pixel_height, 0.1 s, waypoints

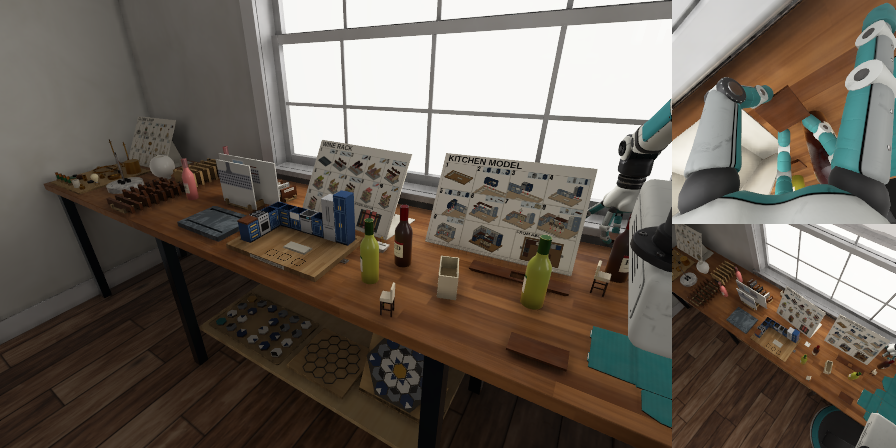R 768 536 905, 1 100 -5, -53 -4 -85, 52, tips 0 -34 147, 105 -34 136, 19 27 147, -20 28 146, -103 -34 137. Base. Camera 614, -3 45 89, 100 6 0

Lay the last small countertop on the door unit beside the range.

R620225109500500499486t500505499i497501502m500496499r501497499l501500501 B500500500
